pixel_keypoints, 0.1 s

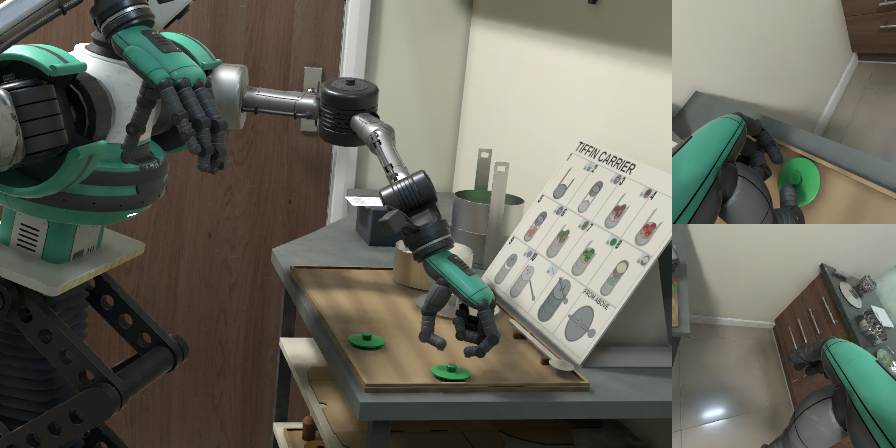R -181 -81 1238, -9 97 24, 88 19 -43, 96, tips 15 -12 123, 21 106 124, 4 106 125, -13 107 122, -28 104 102. L 155 174 1478, -16 98 13, -91 -20 37, 13, tips 17 -27 106, 17 -67 107, 7 -44 74, -10 -40 66, -22 -40 59. Base. Camera 535, 8 -97 -23

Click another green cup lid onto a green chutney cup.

R343228500i500500500r500500500 L632565498603693498629703497t500500500i500499500m500500500r500500500l500500500 B500500500
